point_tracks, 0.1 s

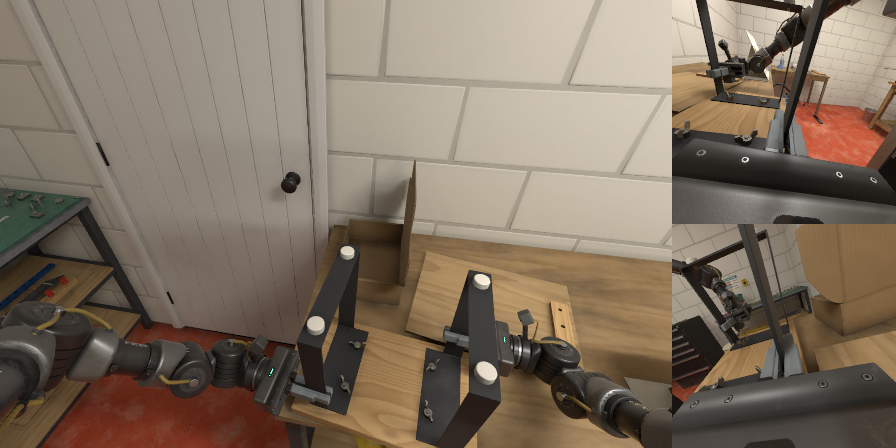R 249 242 719, -95 -19 24, 31 -50 81, 4. L -21 321 613, 95 18 -24, -30 64 -71, 4. Base. Camera 721, 0 -80 -61
0: (507.0, 348.2, 0.689)
1: (448.0, 337.2, 0.709)
2: (448.3, 328.8, 0.729)
10: (266.3, 374.6, 0.642)
11: (321.7, 400.0, 0.605)
12: (325.9, 387.2, 0.622)
base: (0.000, 0.000, 0.000)

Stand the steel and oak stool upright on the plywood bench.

0: (510.8, 341.8, 0.676)
1: (450.6, 330.5, 0.697)
2: (450.8, 323.0, 0.714)
10: (264.8, 369.4, 0.629)
11: (321.9, 393.8, 0.593)
12: (325.4, 382.9, 0.607)
